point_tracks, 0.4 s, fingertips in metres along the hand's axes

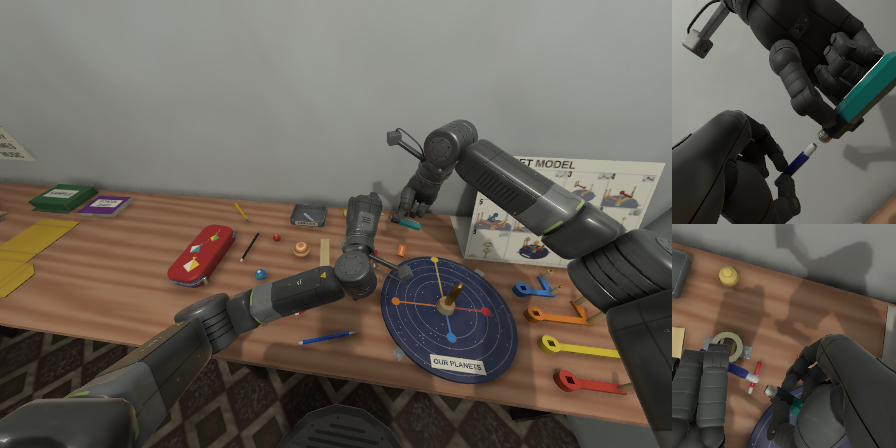R 150 -5 568, -40 86 31, 32 -18 93, 4, tips 18 33 107, 18 59 109, 7 45 63, -10 43 56, -21 42 51. L 78 -41 592, -2 -22 98, -27 94 20, 0, tips 18 -35 106, 19 -55 108, 7 -44 66, -10 -42 58, -21 -41 53. Head 9 38. Camera 553, -2 -71 -70
0: (418.7, 177.3, 0.531)
1: (394.0, 222.0, 0.557)
2: (394.7, 220.3, 0.579)
3 thumb: (0.018, 0.033, 0.107)
4 index: (0.018, 0.059, 0.109)
5 middle: (0.007, 0.045, 0.063)
6 ring: (-0.010, 0.043, 0.056)
7 little: (-0.021, 0.042, 0.051)
10: (372.6, 216.0, 0.475)
11: (363.2, 211.2, 0.594)
12: (365.5, 204.0, 0.590)
13 thumb: (0.018, -0.035, 0.106)
14 index: (0.019, -0.055, 0.108)
15 middle: (0.007, -0.044, 0.066)
16 ring: (-0.010, -0.042, 0.058)
17 little: (-0.021, -0.041, 0.053)
head: (0.150, 0.658)

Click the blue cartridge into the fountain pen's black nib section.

0: (418.6, 177.3, 0.531)
1: (394.0, 221.8, 0.559)
2: (394.6, 220.4, 0.577)
3 thumb: (0.019, 0.058, 0.089)
4 index: (0.024, 0.036, 0.091)
10: (371.7, 216.1, 0.475)
11: (362.6, 211.3, 0.594)
12: (364.9, 204.0, 0.590)
13 thumb: (0.019, -0.038, 0.105)
14 index: (0.020, -0.052, 0.106)
15 middle: (0.007, -0.045, 0.066)
